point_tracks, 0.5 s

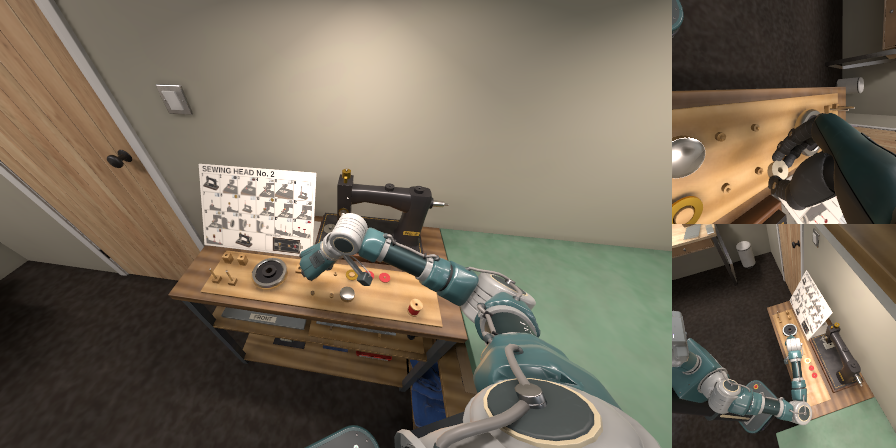R -47 134 668, 4 24 97, -86 50 -9, 16, tips 15 30 124, 23 60 126, 6 62 125, -10 42 56, -22 42 51. Base. Head -21 44. Camera 654, 0 -72 -69
0: (314.1, 265.7, 0.551)
1: (324.5, 264.9, 0.669)
2: (314.1, 271.2, 0.666)
3: (0.015, 0.030, 0.124)
4: (0.023, 0.060, 0.126)
5: (0.006, 0.062, 0.125)
6: (-0.010, 0.042, 0.056)
7: (-0.022, 0.042, 0.051)
base: (0.000, 0.000, 0.000)
head: (-0.360, 0.762)

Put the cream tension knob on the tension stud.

0: (328.2, 268.5, 0.547)
1: (334.6, 253.9, 0.665)
2: (329.3, 258.6, 0.667)
3: (0.017, 0.047, 0.119)
4: (0.022, 0.051, 0.123)
5: (0.006, 0.053, 0.122)
6: (-0.011, 0.042, 0.056)
7: (-0.021, 0.042, 0.051)
